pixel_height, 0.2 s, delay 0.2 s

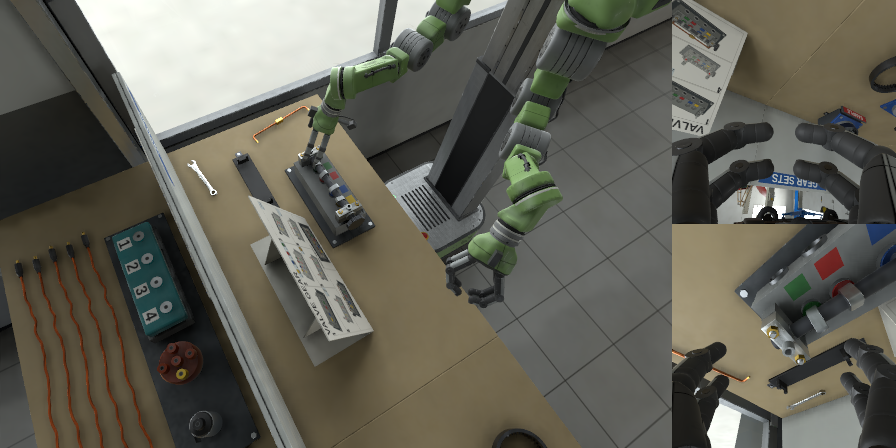R -39 958 785, -33 94 0, -9 -3 -100, 112, tips 18 -62 147, 18 66 147, -18 66 147, -18 -65 147. L 294 791 242, -38 75 -55, 87 7 -49, 17, tips 19 17 131, 18 -17 131, -18 -16 130, -18 17 131. Base. Camera 1119, 3 89 46, 100 -3 0

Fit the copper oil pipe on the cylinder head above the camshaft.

R322153166483540491476t500509499i500482499m500482499r500519499 L462295328500500500501t500500500i500500500m500500500r500500500 B500500500
